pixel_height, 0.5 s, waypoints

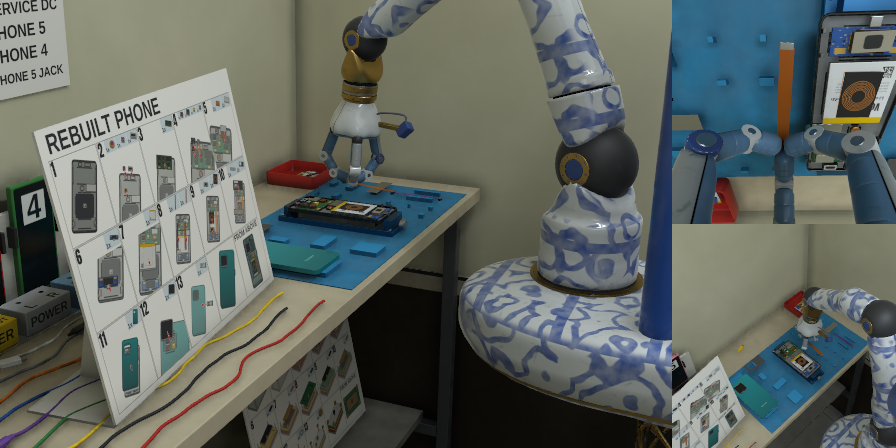R 25 427 1545, -9 99 5, -83 -5 -56, 4, tips 0 -11 132, 8 4 132, -8 5 131. Base. Camera 477, 0 31 95, 100 0 0

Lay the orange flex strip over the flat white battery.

R335192045498499497499t500501500i499499499m501500500 B500500500
